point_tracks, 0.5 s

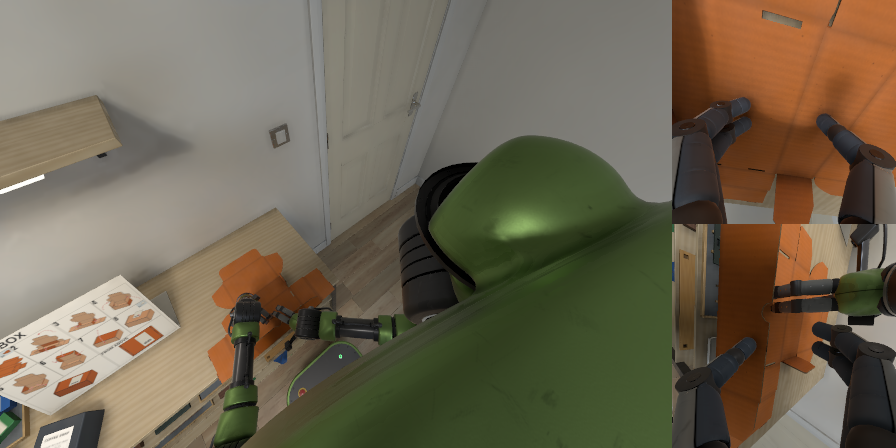R -193 345 833, -69 5 72, -55 -69 -48, 59, tips 0 -39 145, 12 38 147, -12 38 147. L -304 351 914, 10 50 86, -74 -54 40, 70, tips 0 44 146, 12 -43 147, -12 -43 147. Base. Camera 1771, 0 -57 -82
0: (302.2, 324.8, 0.747)
1: (290.0, 321.0, 0.852)
2: (276.0, 310.6, 0.814)
3: (0.000, -0.039, 0.145)
4: (0.012, 0.038, 0.147)
5: (-0.012, 0.038, 0.147)
10: (247.6, 303.6, 0.810)
11: (254.0, 301.6, 0.932)
12: (267.4, 316.9, 0.896)
13: (0.000, 0.044, 0.146)
14: (0.012, -0.043, 0.147)
15: (-0.012, -0.043, 0.147)
base: (0.000, 0.000, 0.000)

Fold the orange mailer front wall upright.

0: (309.5, 320.2, 0.758)
1: (295.5, 317.8, 0.859)
2: (282.4, 308.9, 0.823)
3: (0.000, -0.033, 0.145)
4: (0.012, 0.037, 0.147)
5: (-0.012, 0.037, 0.147)
10: (248.7, 305.3, 0.819)
11: (254.9, 302.8, 0.941)
12: (268.4, 318.3, 0.904)
13: (0.000, 0.046, 0.146)
14: (0.012, -0.041, 0.148)
